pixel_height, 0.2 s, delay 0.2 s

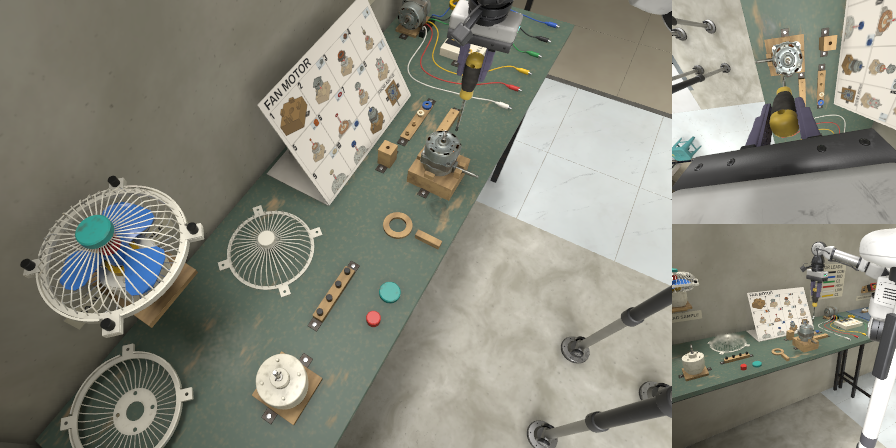R 223 605 677, 0 100 1, -89 -1 45, 31. Base. Camera 913, -5 87 50, 100 6 0

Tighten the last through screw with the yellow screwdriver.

R479077298500400499490 B500500500
